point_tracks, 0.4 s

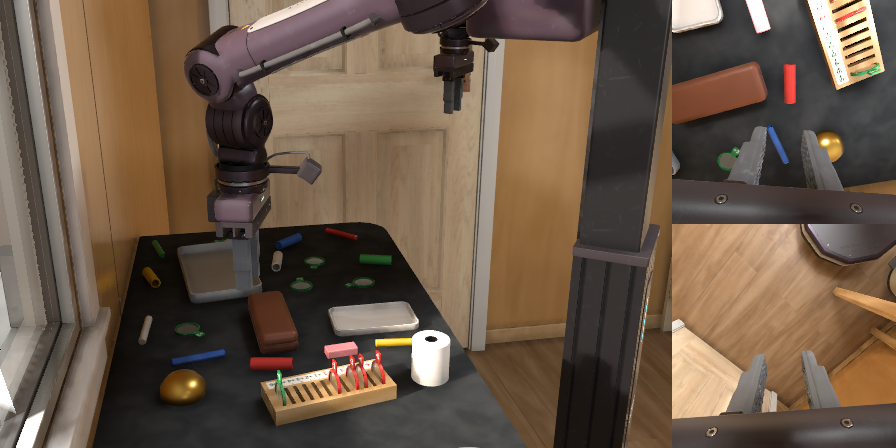R 264 -265 1706, 1 94 34, -54 29 -79, 31. L -117 67 1001, 1 94 34, -12 34 -93, 32. Base. Camera 1365, -1 -94 -34
0: (454.0, 51.7, 1.665)
1: (456.2, 103.7, 1.727)
2: (446.8, 107.6, 1.686)
10: (242.2, 187.0, 0.960)
11: (242.3, 281.5, 0.977)
12: (251.4, 265.7, 1.025)
base: (0.000, 0.000, 0.000)

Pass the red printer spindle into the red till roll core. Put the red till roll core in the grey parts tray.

0: (437.8, 67.9, 1.613)
1: (441.0, 121.0, 1.674)
2: (430.3, 125.4, 1.634)
10: (265.5, 236.1, 0.962)
11: (266.8, 329.5, 0.979)
12: (271.0, 311.2, 1.028)
